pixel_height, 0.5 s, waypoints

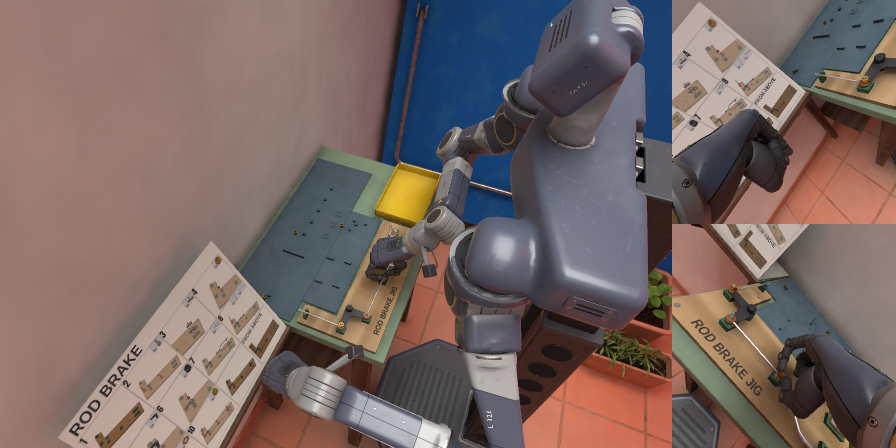R 116 980 654, -3 100 1, -99 -4 11, 0, tips 11 36 107, 25 54 108, 7 44 69, -10 41 62, -22 41 56. L -89 939 361, 0 100 0, 66 -1 -75, 0, tips 21 -44 80, 18 -47 124, 6 -44 74, -10 -40 66, -22 -39 60. Base. Camera 1005, 0 76 65, 100 0 0

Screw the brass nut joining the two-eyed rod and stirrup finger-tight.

R382276025t509504497i496497497m500500499r500500500l500500500 L294383066t500500500i500499500m500500500r500500500l500500500
